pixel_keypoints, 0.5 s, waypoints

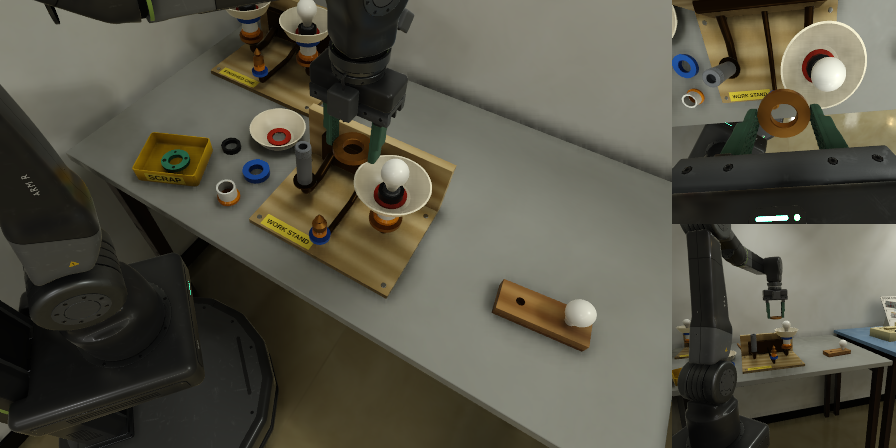R 24 -113 580, -2 57 82, 85 44 -28, 57. Camera 661, 2 -56 -83

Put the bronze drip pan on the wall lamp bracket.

R463245634450335609486360617
